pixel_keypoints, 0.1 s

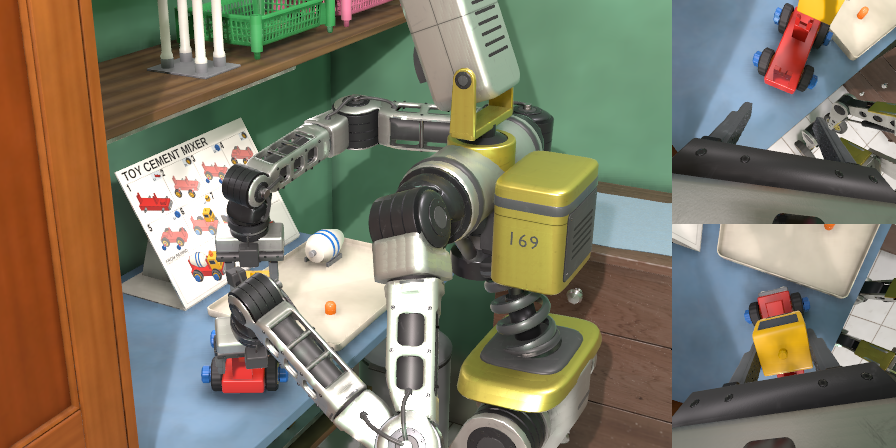R -141 109 1723, 1 82 58, 100 -2 0, 57. L -129 215 1555, -9 53 85, 99 -7 15, 86. Base. Camera 913, -1 -92 -38

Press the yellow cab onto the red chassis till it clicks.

R405513491390597491430597491 L419655499451701499384710499 B500500500
